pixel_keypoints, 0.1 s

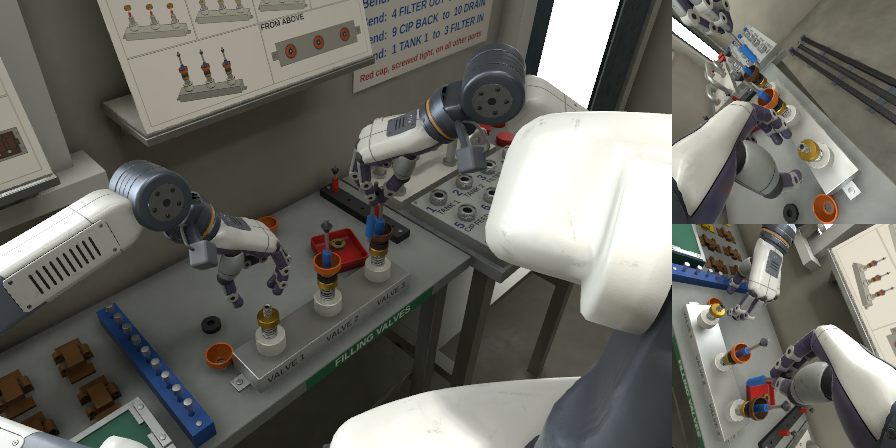R 58 -42 760, -7 62 78, -99 -16 4, 0, tips 15 41 124, 24 51 125, 6 53 125, -10 42 60, -21 40 54. L -112 95 765, 0 79 61, -84 33 -43, 42, tips 15 -19 124, 24 -75 125, 6 -75 125, -10 -40 66, -21 -39 59. Base. Camera 1484, 0 -79 -61

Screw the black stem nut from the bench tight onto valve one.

R553357500t501504499i499498499m500498499r500500499l500500500 L387496547377607542418580543t500500500i500500500m500499500l500500500 B500500500
